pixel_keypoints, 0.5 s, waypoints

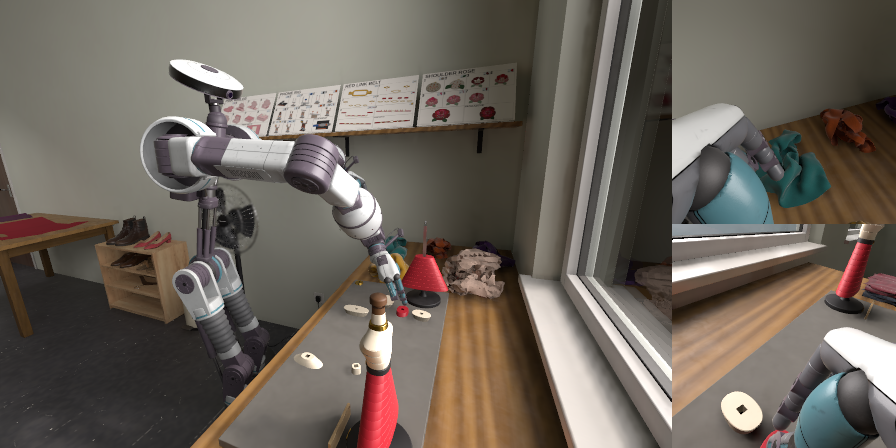R 222 250 1032, 41 90 14, -14 22 -97, 0, tips 22 42 153, 25 67 156, 9 54 93. L 131 -91 1373, 39 91 9, -37 24 -89, 43, tips 22 -14 153, 22 -101 155, 9 -54 93. Base. Camera 1378, -4 -97 -25

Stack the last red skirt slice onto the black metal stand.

R551570498565615498566619498t500508500i500498500m500500500 L518431500526469505530466496t500500500i500500500m500500500 B500500500
